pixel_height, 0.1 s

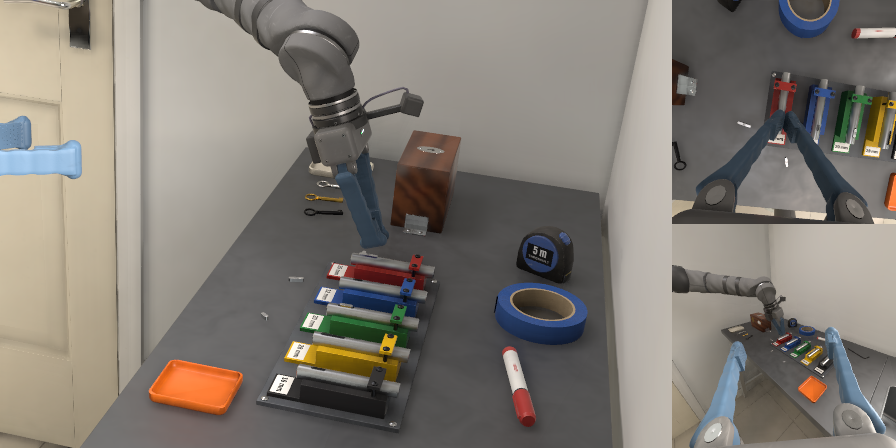R -255 356 892, 83 7 56, 56 -15 -81, 124. L 93 547 1146, 35 93 -8, -22 0 -98, 0. Camera 620, 3 42 91, 100 -8 0

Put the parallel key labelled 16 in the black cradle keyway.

R042145264 L357243084499500495500
